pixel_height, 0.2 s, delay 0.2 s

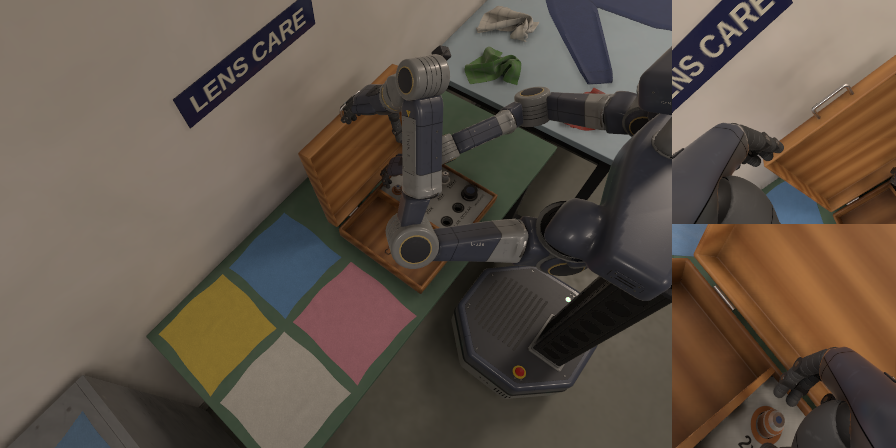R 68 1163 759, -2 100 0, -93 -2 37, 43, tips 15 18 124, 24 76 126, 6 76 125, -10 40 66, -21 39 60. L 10 738 640, 0 100 0, 75 0 -66, 96, tips 15 12 123, 21 -106 124, 4 -106 125, -13 -107 122, -28 -104 102. Base. Camera 1224, -9 87 48, 99 11 0

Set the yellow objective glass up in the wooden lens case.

R398176105500500500501t500499500i500500500m500500500r500500500l500500500 L377124486500500500500 B500500500
